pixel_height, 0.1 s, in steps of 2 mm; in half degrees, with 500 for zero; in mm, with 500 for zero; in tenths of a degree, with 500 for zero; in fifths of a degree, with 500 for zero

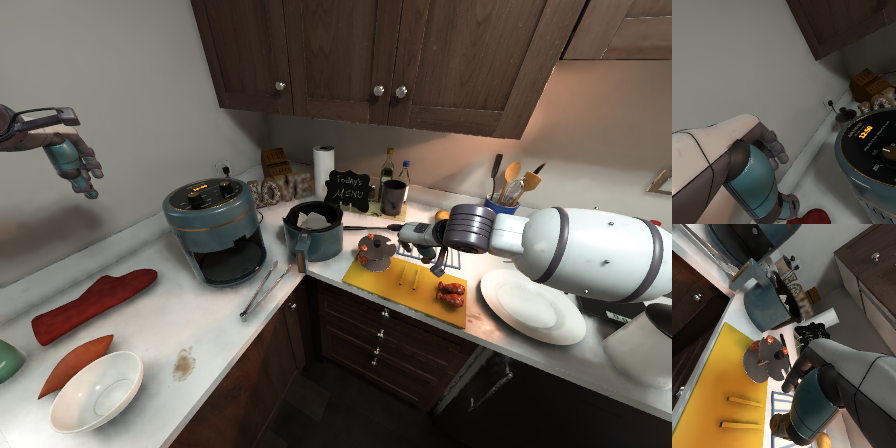R 248 477 504, 31 90 30, -63 -4 77, 21, tips 22 29 153, 23 87 155, 8 55 93. L -549 216 461, -13 97 22, 51 25 -82, 49, tips 22 -23 153, 30 -93 154, 6 -93 154. Base. Head 0 36. Camera 1547, 0 59 81, 100 0 0

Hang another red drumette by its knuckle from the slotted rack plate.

R424254533497534511500t500499500i500500500m500500500 L090180665500500500499t500500500i500500500m500500500 B500500500
